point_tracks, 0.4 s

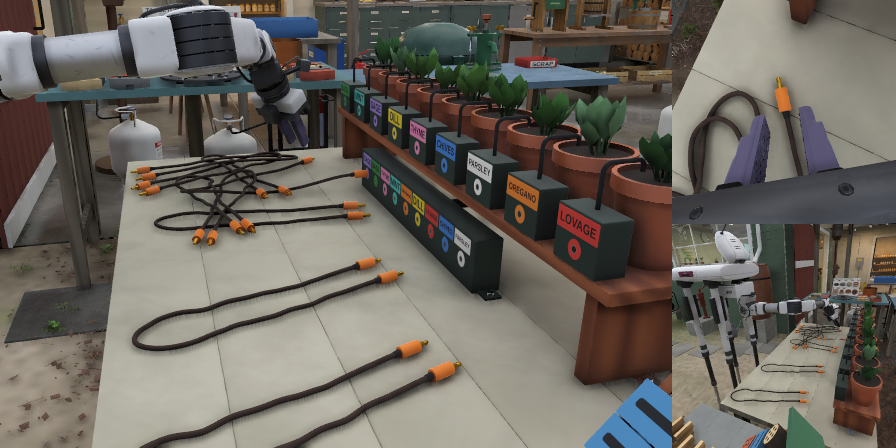R -83 -184 1385, 32 66 68, 78 22 -58, 27. Base. Camera 388, 0 -93 -36
0: (274.9, 92.5, 1.304)
1: (287.9, 135.8, 1.399)
2: (304.5, 139.0, 1.372)
base: (0.000, 0.000, 0.000)

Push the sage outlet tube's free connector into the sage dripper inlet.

0: (275.7, 95.0, 1.310)
1: (288.3, 137.7, 1.405)
2: (305.0, 140.9, 1.378)
